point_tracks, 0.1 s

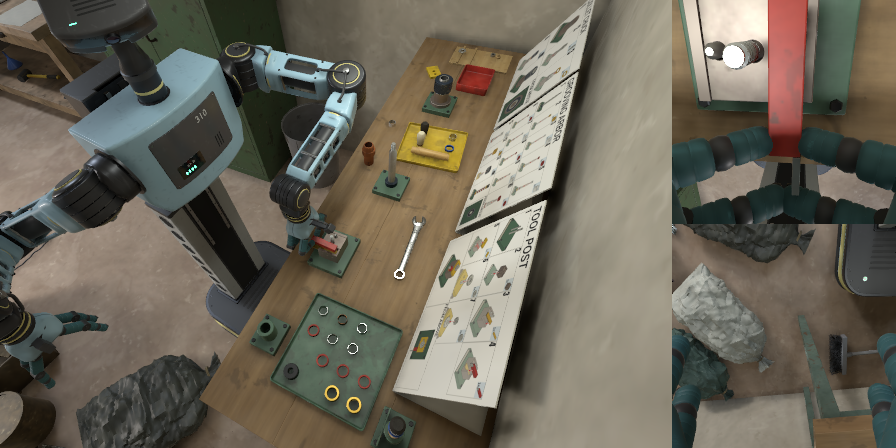R -552 261 759, 9 55 83, 53 -73 44, 112, tips 19 -66 131, 19 66 131, -19 66 131, -19 -66 131. L -70 41 973, 13 49 86, -44 81 -39, 10, tips 19 14 108, 19 -13 109, -19 -5 107, -19 5 107. Base. Camera 1741, -9 -56 -83
0: (24.4, 330.6, 0.659)
1: (42.3, 377.4, 0.730)
2: (95.7, 321.6, 0.787)
3: (0.019, -0.066, 0.131)
4: (0.019, 0.066, 0.131)
5: (-0.019, 0.066, 0.131)
6: (-0.019, -0.066, 0.131)
10: (299.1, 215.5, 0.869)
11: (306.0, 242.9, 0.967)
12: (311.2, 233.6, 0.979)
13: (0.019, 0.014, 0.108)
14: (0.019, -0.013, 0.109)
15: (-0.019, -0.005, 0.107)
16: (-0.019, 0.005, 0.107)
base: (0.000, 0.000, 0.000)

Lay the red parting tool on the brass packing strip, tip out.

0: (24.5, 330.6, 0.659)
1: (42.3, 377.5, 0.730)
2: (95.7, 321.7, 0.787)
10: (298.5, 216.6, 0.875)
11: (306.2, 242.1, 0.975)
12: (309.7, 236.0, 0.983)
13: (0.019, 0.006, 0.103)
14: (0.019, 0.000, 0.099)
15: (-0.019, 0.003, 0.100)
16: (-0.019, -0.003, 0.099)
